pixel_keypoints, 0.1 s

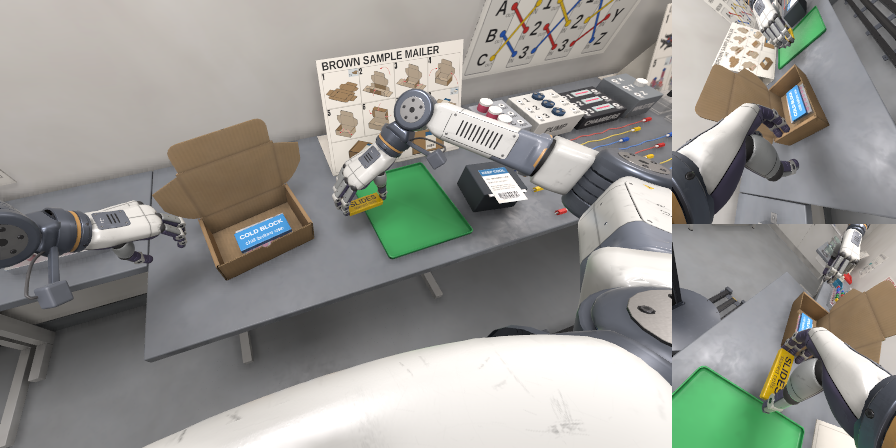R 59 -48 648, 0 58 82, -91 34 -24, 82, tips 15 -7 124, 21 89 125, 4 90 125, -13 81 122, -27 82 109. L -327 47 537, -6 43 90, -78 55 -31, 45, tips 15 -17 125, 24 -77 125, 6 -77 125, -10 -40 66, -22 -39 60. Base. Head -19 55. Camera 613, 0 -58 -82

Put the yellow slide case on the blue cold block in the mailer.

R499411486516461487482481490t500518503i500489500m500493500r500501500l500500500 L289494500309552499344520502t500500500i500500500m500500500r500500500l500499500 B500500500
